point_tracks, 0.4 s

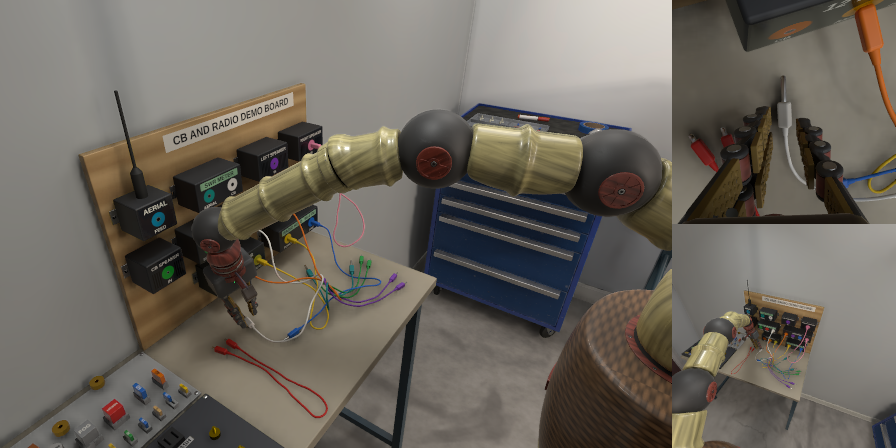R -206 200 994, 4 68 73, 76 -50 42, 23. Camera 743, 1 -86 -52
0: (232.9, 280.0, 0.907)
1: (236.0, 316.8, 0.985)
2: (252.2, 305.7, 1.003)

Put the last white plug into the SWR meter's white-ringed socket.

0: (232.3, 282.0, 0.908)
1: (236.4, 318.3, 0.987)
2: (252.5, 306.9, 1.005)
